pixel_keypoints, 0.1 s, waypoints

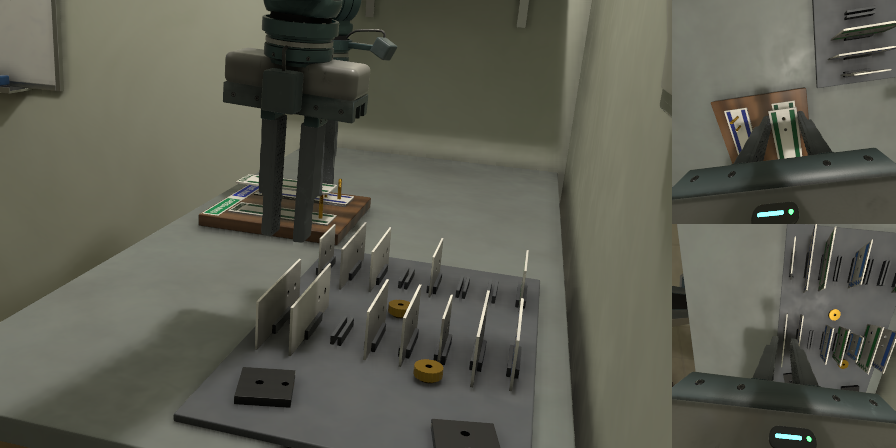R -49 0 741, -9 93 36, 94 19 -27, 22. L -24 -60 1060, -6 95 30, -27 28 -92, 50. Base. Camera 338, 6 -95 -30

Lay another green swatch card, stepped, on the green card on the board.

R451351506427523496466532498 L487311500476443502489429498 B500501500
